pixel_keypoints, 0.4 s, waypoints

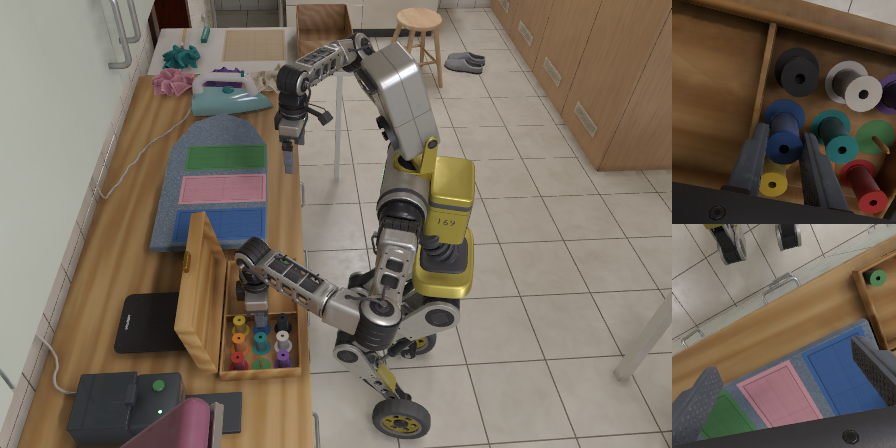R -103 -176 1411, -3 71 70, -18 69 -70, 110. L -176 213 1299, -2 71 70, 8 70 -71, 27. Base. Camera 1128, 3 -71 -70

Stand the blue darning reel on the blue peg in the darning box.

R457335500 L421592508424651510424630506 B500500500
